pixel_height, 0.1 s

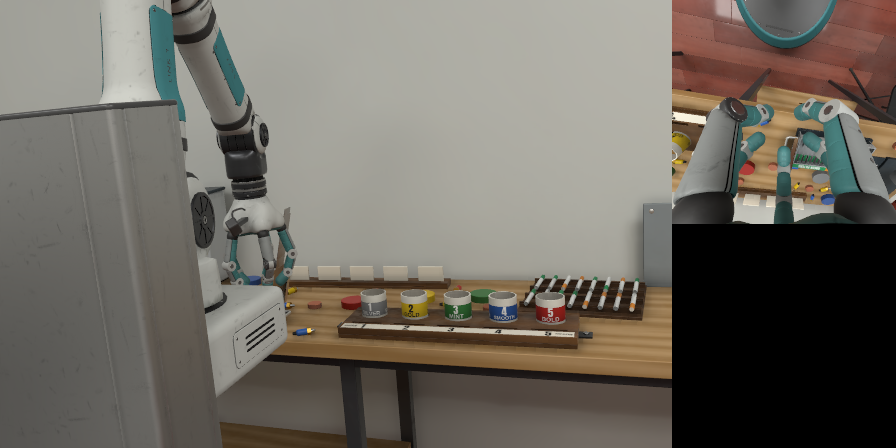R -160 299 1139, 1 100 2, -42 -2 91, 50, tips 0 -33 147, 31 -10 147, 20 26 146, -19 26 147, -31 -11 147. Base. Camera 427, -2 18 98, 100 9 0

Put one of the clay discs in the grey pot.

R233281125500503501500i500500500m500501500r500500500l500500500 B500500500
